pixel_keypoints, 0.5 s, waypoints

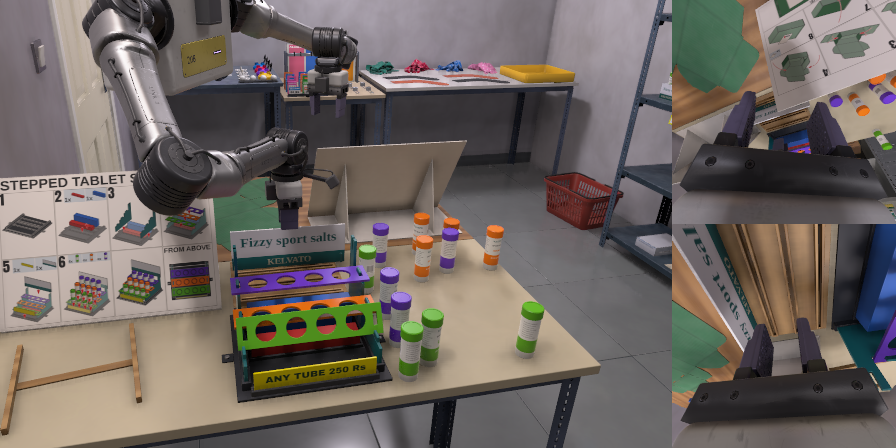R -107 -8 1246, -1 91 42, 20 42 -89, 30. L -22 -298 1456, -1 91 42, 92 18 -36, 60. Base. Camera 695, 2 -91 -42

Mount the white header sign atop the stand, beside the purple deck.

R450394563450459559453471561 L491260500 B500500500
